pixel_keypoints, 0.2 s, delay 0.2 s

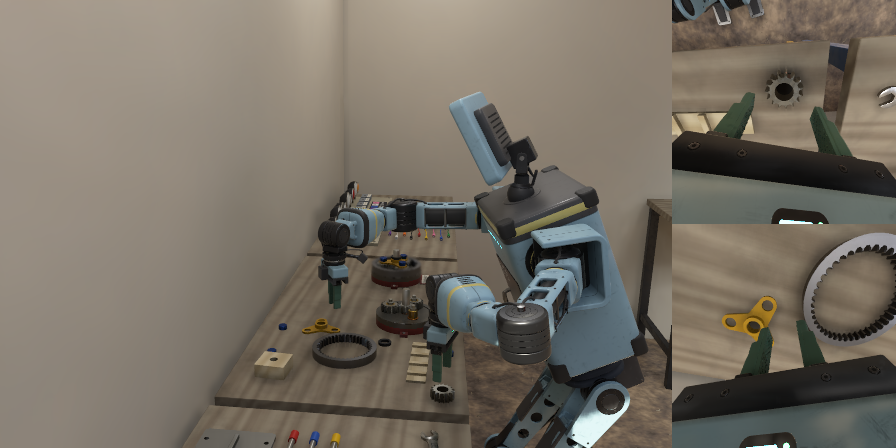R -4 229 1947, 1 97 26, 33 24 -91, 32. L 257 351 1601, 2 96 26, -43 25 -87, 71. Base. Camera 831, -1 -97 -26

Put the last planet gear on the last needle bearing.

R494565518491617517499625519 L605663504599744504610719504 B500500500
